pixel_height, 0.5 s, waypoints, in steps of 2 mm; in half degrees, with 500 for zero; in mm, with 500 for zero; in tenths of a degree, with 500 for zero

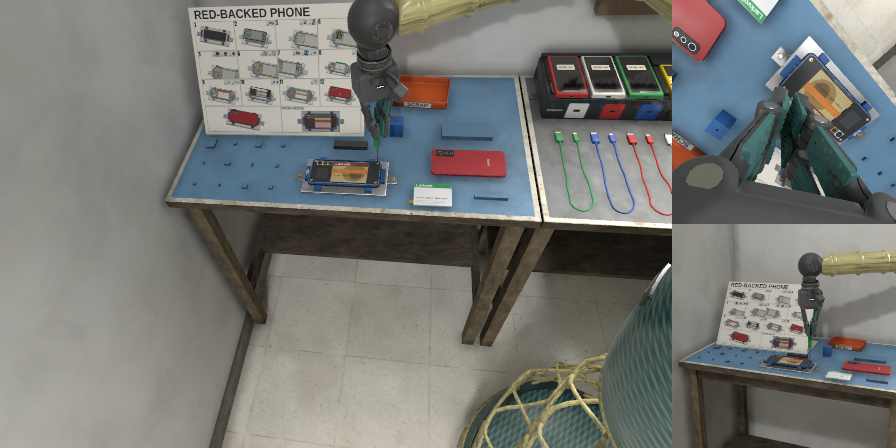R 27 627 708, 1 100 0, -95 1 -31, 6. Base. Camera 1585, -8 81 59, 100 9 0

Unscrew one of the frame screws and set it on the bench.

R376128475499381500494 B500500500
